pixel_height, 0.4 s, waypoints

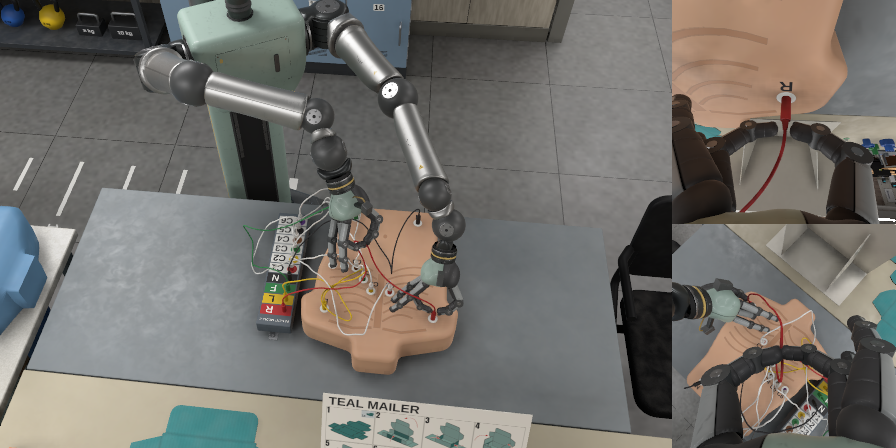R 41 1236 848, 33 83 -45, -78 -4 -63, 0, tips 0 -10 129, 23 77 145, 0 4 132, -23 78 145. L 209 1446 791, -11 85 -52, 98 1 -20, 12, tips 0 16 129, 23 -99 132, 0 -14 130, -23 -98 133. Base. Camera 1571, -2 81 59, 100 2 0

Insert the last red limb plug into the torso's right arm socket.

R363245327500501500501t500512491i500500500m500479484r500500500 L434309131500500500508t500505500i500496498m500495501r500497497 B500500500
